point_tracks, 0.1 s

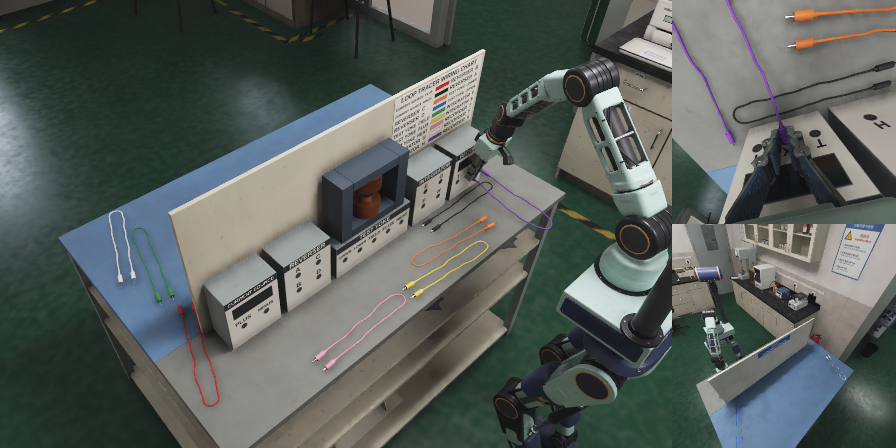R 444 -163 1863, -20 53 82, -74 47 -48, 11. Base. Camera 2096, 0 -71 -70
0: (486.5, 149.5, 1.764)
1: (474.3, 171.0, 1.870)
2: (468.3, 175.1, 1.855)
base: (0.000, 0.000, 0.000)

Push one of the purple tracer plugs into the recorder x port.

0: (486.9, 149.5, 1.762)
1: (473.5, 171.6, 1.866)
2: (469.6, 174.2, 1.856)
